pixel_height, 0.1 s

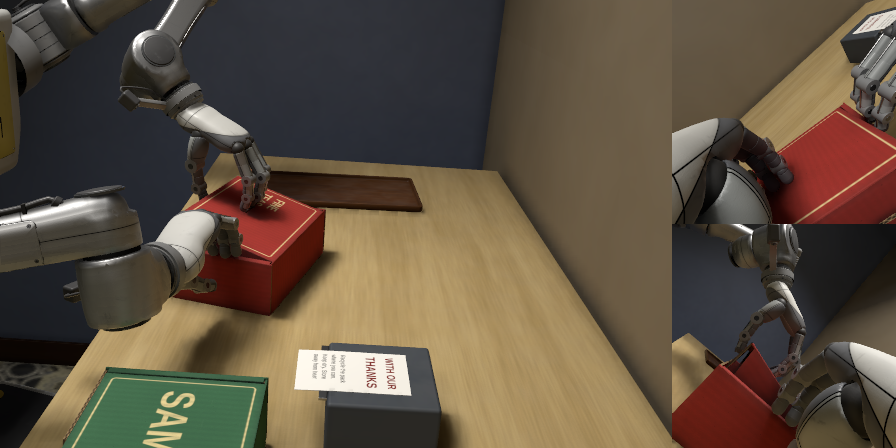R -141 401 893, 30 69 66, 15 -72 68, 33, tips 15 26 134, 25 76 135, 6 74 135, -11 76 131. L -146 360 1051, 10 100 -3, -96 10 28, 56, tips 12 -13 134, 25 -85 136, 7 -87 135, -11 -86 131. Base. Camera 473, 2 35 94, 100 -6 0

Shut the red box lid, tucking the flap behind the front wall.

R212269066498500500485t500500500i499487497m501503501r500501500 L221202107503500511493t501495500i500501500m500502500r500499500 B500500500
